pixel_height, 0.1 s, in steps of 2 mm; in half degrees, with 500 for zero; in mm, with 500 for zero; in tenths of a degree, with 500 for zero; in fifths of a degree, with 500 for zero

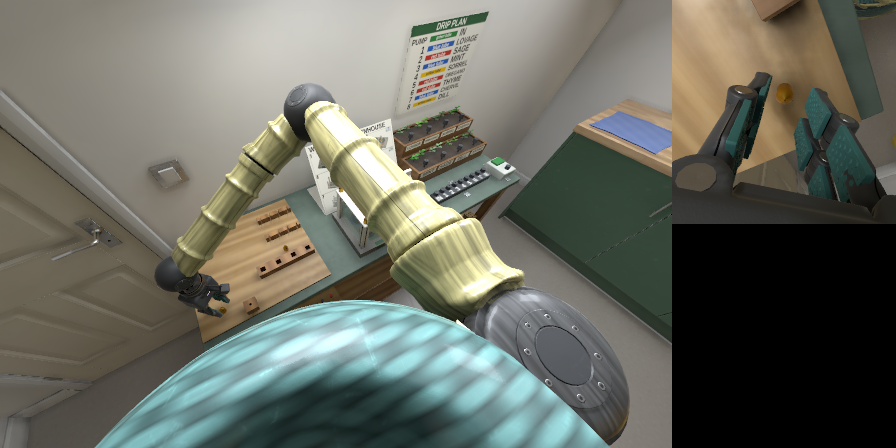R -377 747 242, 0 100 0, -25 0 -97, 34. Base. Head -25 53. Camera 1667, 0 80 60, 100 0 0

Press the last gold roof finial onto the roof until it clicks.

R216304458 B500500500 E501500
